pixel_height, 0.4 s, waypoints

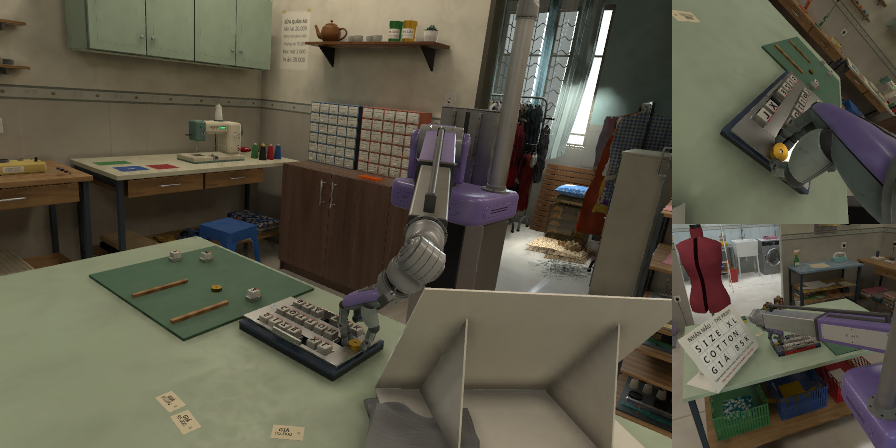R 76 471 827, 0 100 0, -80 0 60, 21, tips 14 28 122, 23 65 123, 6 63 123, -8 28 65, -17 31 57. Base. Camera 518, 2 27 96, 100 -8 0

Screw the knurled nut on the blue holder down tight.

R354340047500405500508t500496500i500504500m500505500r499500500l500500501 B500500500
